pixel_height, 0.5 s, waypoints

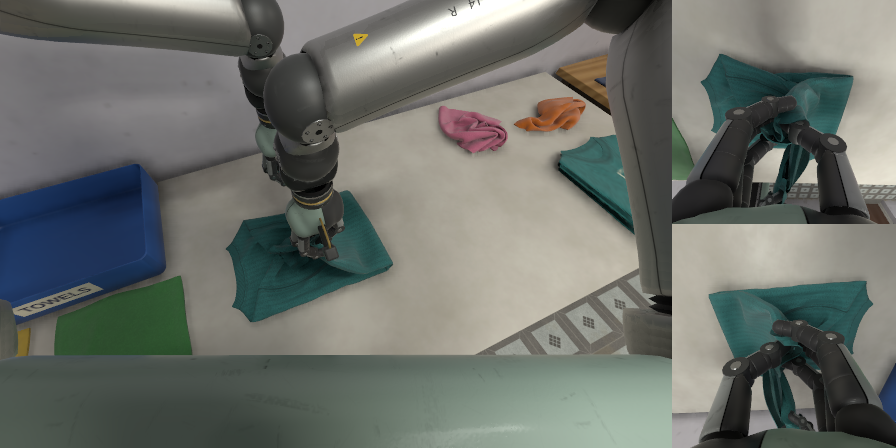R -31 463 247, 2 100 -1, -93 1 -38, 0, tips 0 -1 141, 23 -3 141, 0 15 148, -23 -4 141. L -106 466 423, 1 100 0, 93 -1 38, 0, tips 0 2 142, 23 4 142, 0 -15 148, -23 0 143. Base. Head 0 58. Camera 651, 0 85 53, 100 0 0

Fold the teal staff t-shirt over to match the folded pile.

R297260150501499498500t500515491i500499499m500479492r500499499 L272189148501499498500t500485491i500501500m500519493r500503498 B500500500
